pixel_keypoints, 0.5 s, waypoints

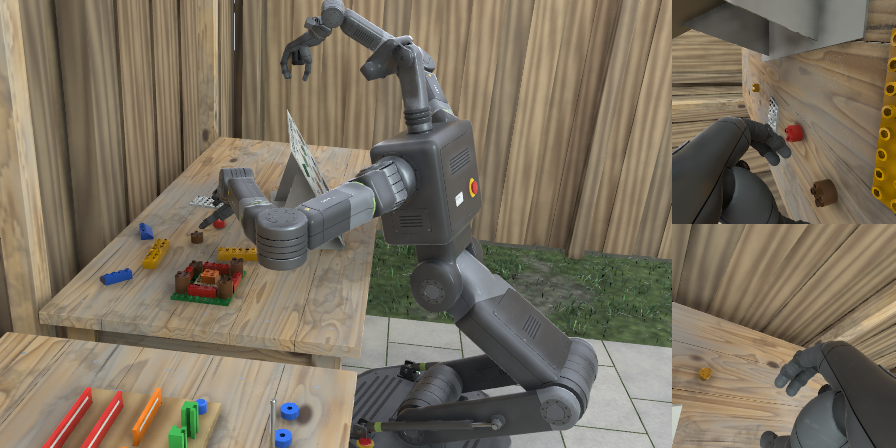R -121 -453 2049, -7 92 38, -88 -23 42, 44, tips 15 17 124, 24 76 125, 6 76 126, -10 40 66, -22 40 59. L -306 -13 1682, -69 52 51, -38 33 -86, 65, tips 15 -4 125, 24 -84 125, 6 -85 125, -10 -40 66, -21 -39 59. Base. Camera 724, 6 -92 -38

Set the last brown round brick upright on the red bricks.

R461217500468280501452275499t500500500i500500500m500500500r500500500l500500499 L371421517359494511371479508t500493499i500501500m500502500r500499500l500500500 B500500500
